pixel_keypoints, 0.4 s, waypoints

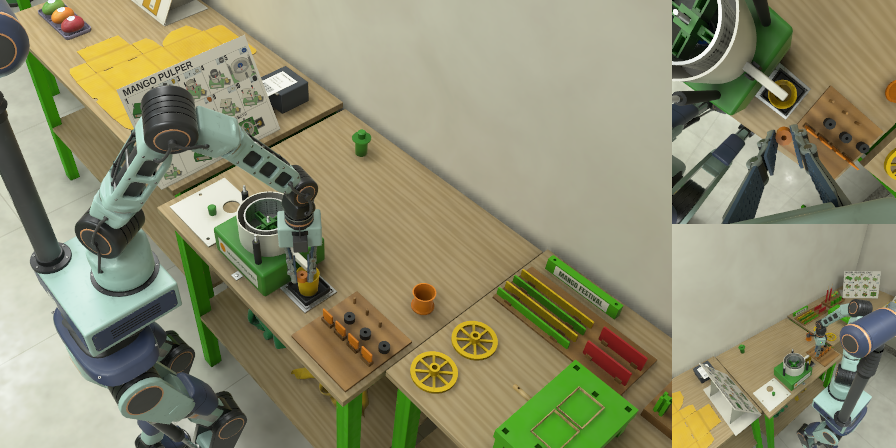R -79 115 1742, 0 70 72, 100 -5 5, 24. Base. Camera 2264, 0 -69 -72

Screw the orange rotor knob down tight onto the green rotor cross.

R447457511446515508452507513 B500500500
